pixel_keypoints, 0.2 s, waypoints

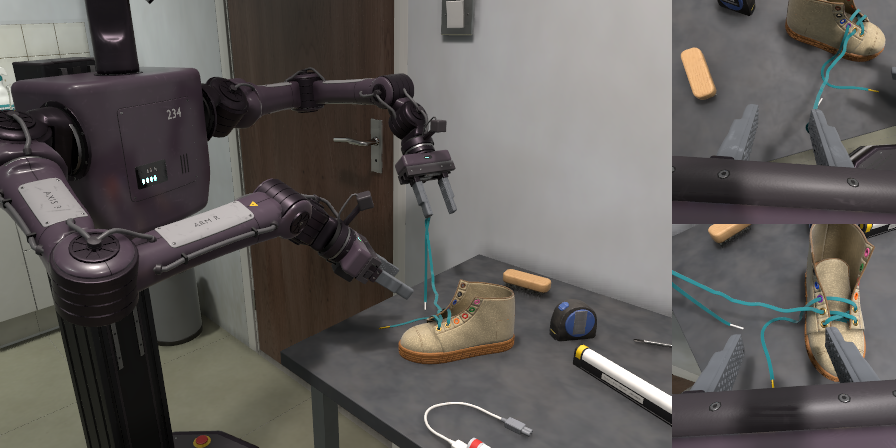R 108 99 981, 79 51 35, 19 34 -92, 74. L 211 -30 1134, 27 92 -29, -92 16 -35, 46. Base. Camera 547, -3 -94 -35

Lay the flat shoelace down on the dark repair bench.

R514522552560555541573581557 L584393490589474490616467490 B500500500
